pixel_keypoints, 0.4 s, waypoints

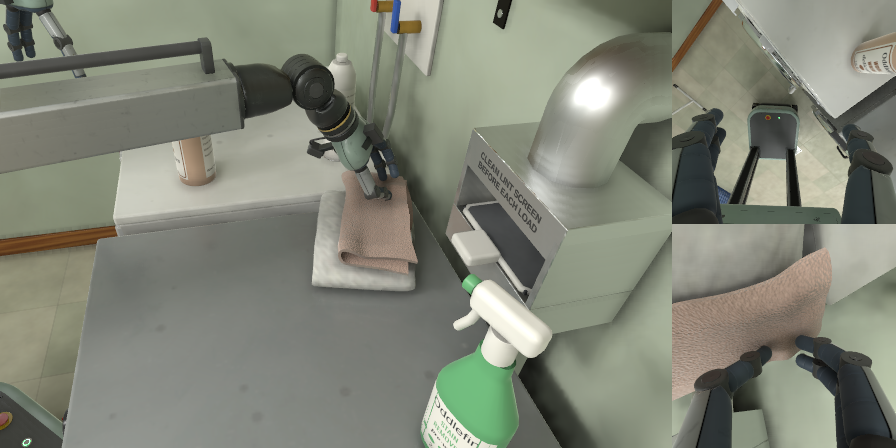R 86 -72 824, 52 50 70, 14 -85 51, 25, tips 0 -22 146, 12 20 146, -12 21 146. L -491 -279 822, -4 76 65, 86 36 -36, 126, tips 0 75 145, 12 -74 147, -12 -74 147. Camera 563, 5 -76 -65

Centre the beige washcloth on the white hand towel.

R519353416553445421556406428t500496500i500504500m500504500 L189146500243272500189242500
